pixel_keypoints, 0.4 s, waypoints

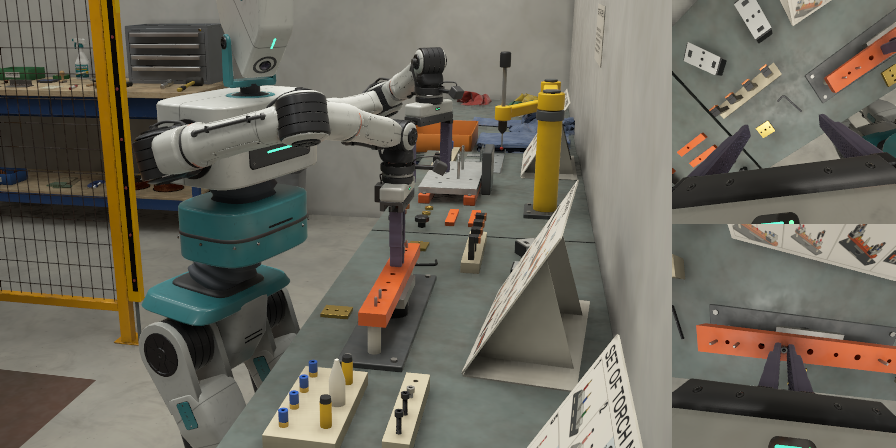R 126 72 1667, 1 96 28, -26 28 -92, 12. L 218 -123 1913, 2 96 28, -66 22 -71, 128. Base. Camera 649, -1 -96 -28

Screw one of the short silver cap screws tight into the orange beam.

R560466500564549493555551506 L591346500 B500500500
